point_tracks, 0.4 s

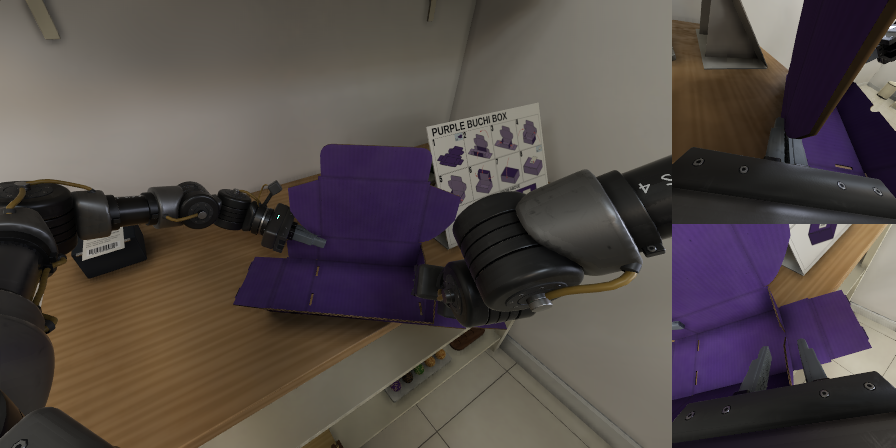R 178 107 529, 7 17 98, 99 14 -9, 38. L -35 38 680, 93 34 12, -11 59 -80, 2. Base. Head 23 37. Camera 504, 0 -80 -61
0: (458.6, 285.4, 0.411)
1: (419.2, 280.8, 0.532)
2: (452.4, 285.9, 0.526)
10: (269.0, 222.0, 0.666)
11: (318.8, 242.9, 0.671)
12: (320.3, 236.6, 0.689)
base: (0.000, 0.000, 0.000)
head: (0.403, 0.651)

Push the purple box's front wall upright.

0: (445.1, 315.3, 0.448)
1: (412.0, 296.0, 0.570)
2: (442.9, 298.8, 0.565)
10: (269.0, 222.5, 0.667)
11: (318.8, 243.1, 0.674)
12: (320.1, 237.5, 0.690)
